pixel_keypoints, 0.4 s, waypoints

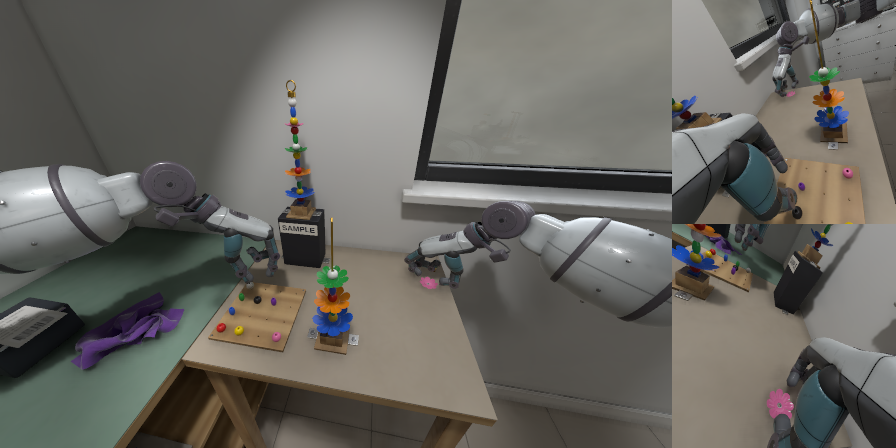R 268 158 639, 0 87 50, -82 -28 49, 28, tips 24 25 133, 24 92 135, 9 54 93. L -181 114 525, 7 93 36, -90 21 -38, 13, tips 21 -34 153, 23 -82 155, 8 -54 93. Base. Head 10 30. Camera 1273, 0 -87 -50

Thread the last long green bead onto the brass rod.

R602529501603587497583575504t500500500i500500500m500500500 L391530577397595579409589575t500500500i500500500m500500500 B500500500
